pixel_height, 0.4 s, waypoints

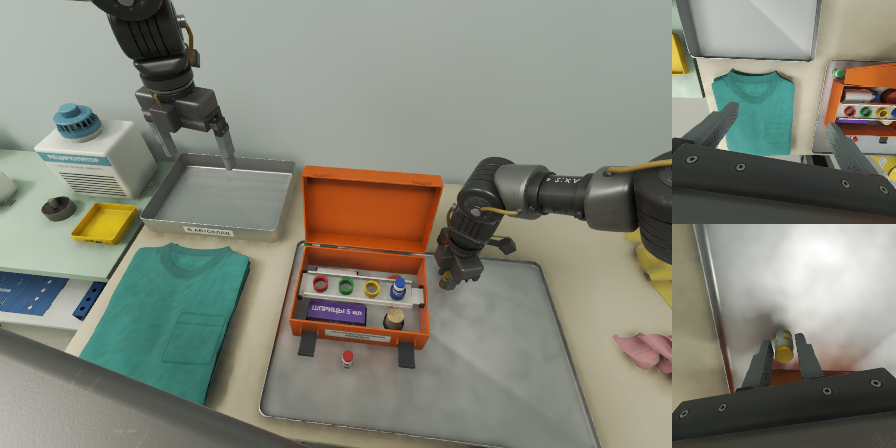R 253 652 384, 1 100 -1, 15 -1 -99, 29. L -242 369 466, 0 100 0, 95 0 -30, 110. Base. Camera 690, 0 77 64, 100 0 0

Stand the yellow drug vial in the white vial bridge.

R446277037500500500494 L198154321 B500500500
